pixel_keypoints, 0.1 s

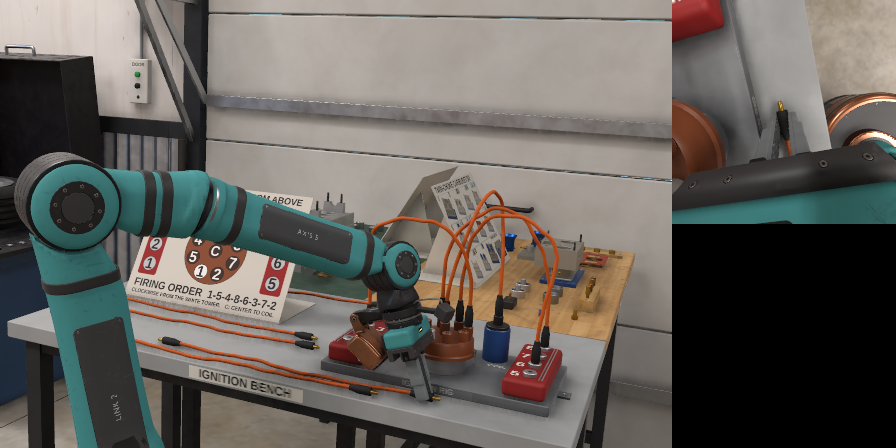R 151 289 1346, 26 96 4, -40 15 -91, 14. Base. Camera 539, 5 -98 -18

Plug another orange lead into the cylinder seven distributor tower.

R569643498588740494585745504 B500500500
